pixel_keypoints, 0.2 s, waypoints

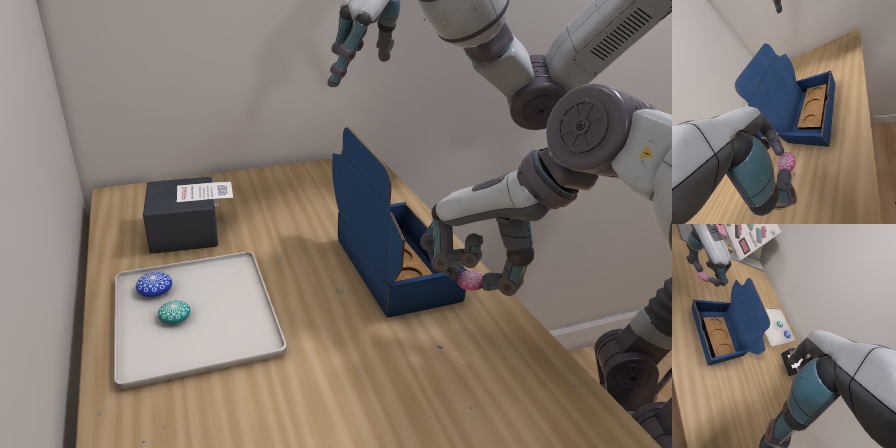R 41 -269 981, -13 73 67, -62 47 -63, 86, tips 21 -14 152, 22 129 153, 8 55 93. L 164 75 723, -2 90 44, 85 25 -47, 15, tips 24 -33 134, 26 -81 136, 9 -56 79. Base. Camera 1321, 1 -86 -50

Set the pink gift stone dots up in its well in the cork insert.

R534157501539249499504275503t500500500i500500500m500500500 L613423582612557568598551558t500493497i502509496m500500500 B500500500
